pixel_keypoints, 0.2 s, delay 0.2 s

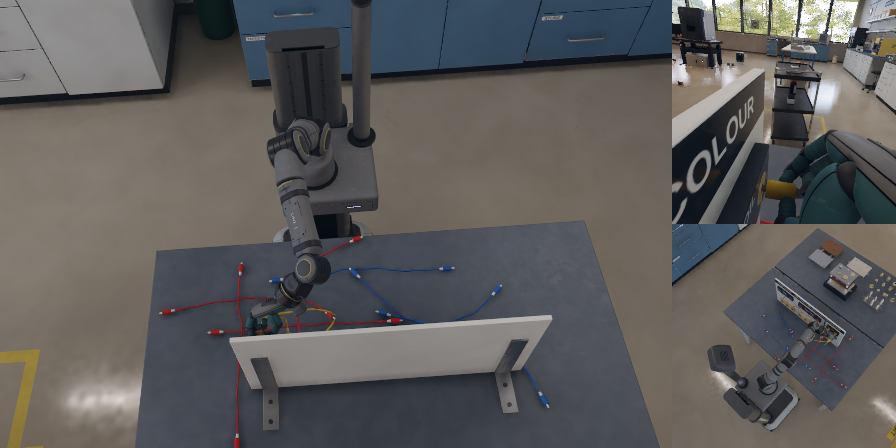R -171 269 1436, -7 94 32, -99 -12 12, 0, tips 7 31 88, 16 48 91, 5 38 52. Base. Camera 1574, -3 -54 -84

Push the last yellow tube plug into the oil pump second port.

R429608496432678496423677496t513525480i507472475m500500500 B500500500
